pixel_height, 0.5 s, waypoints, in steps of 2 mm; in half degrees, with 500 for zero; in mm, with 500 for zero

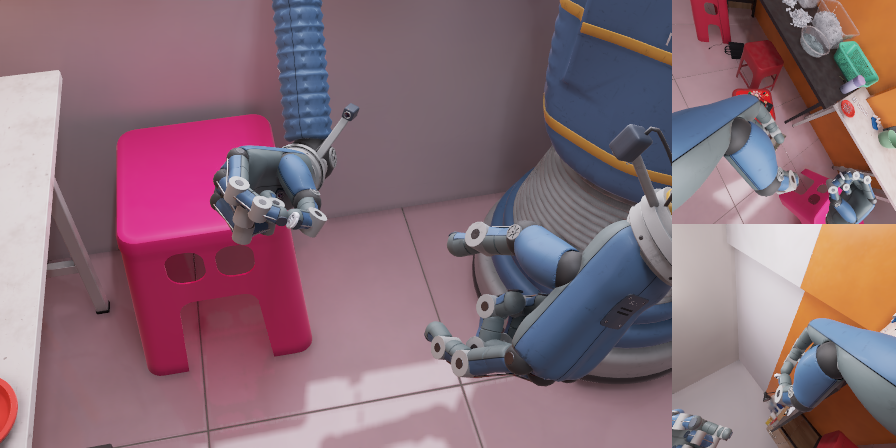R -69 703 599, 33 -21 -92, -85 -49 -19, 0, tips 31 63 176, 33 87 179, 11 72 101, -19 69 90. L 122 648 457, -59 53 60, 27 -58 77, 47, tips 26 -24 197, 26 -123 198, 11 -70 120, -19 -65 106. Camera 1573, -1 76 65, 100 1 0

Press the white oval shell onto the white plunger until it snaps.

R207190422529538493500t500505498i501494497m500500500r500500500 L490300476500500500497t500497500i500500500m500500500r500500500
